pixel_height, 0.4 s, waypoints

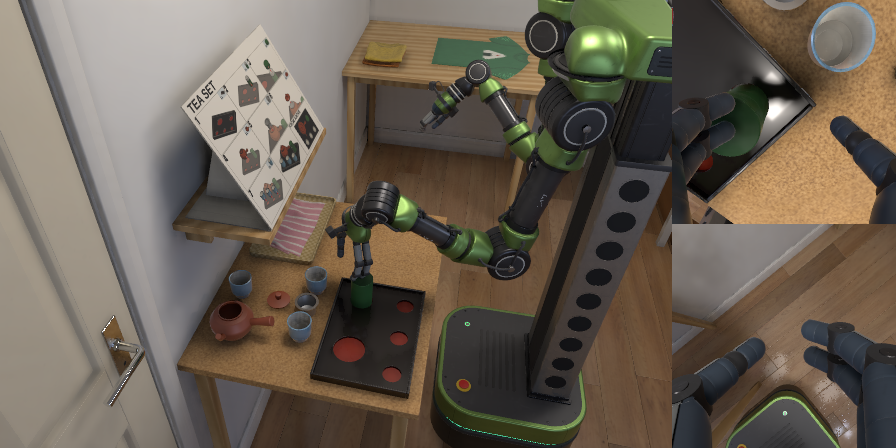R 298 920 1622, -34 87 37, 74 0 67, 28, tips 0 -23 146, 12 22 146, -12 22 147. L 28 964 1015, -15 98 -9, -45 2 89, 73, tips 0 45 146, 12 -45 147, -12 -45 145. Base. Camera 1070, 0 64 77, 100 0 0

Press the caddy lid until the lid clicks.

R427124150500500500499t500500500i500500500m500500500 L348261112502500500500t500500500i500499500m500501503 B500500500
